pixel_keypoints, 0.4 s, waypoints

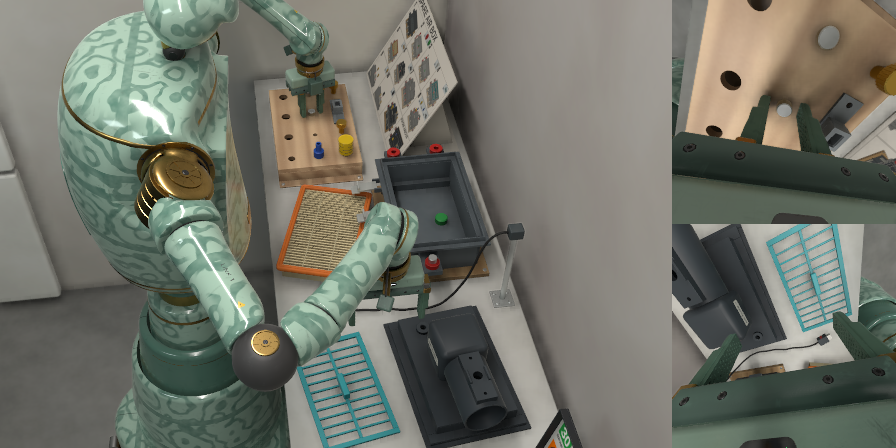R 87 155 1491, 1 70 72, -99 10 -8, 110. L -61 -283 2146, 1 70 72, 93 -27 26, 33. Base. Camera 1397, -1 -70 -72

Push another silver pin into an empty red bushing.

L473269499479327498471330502 B500500500
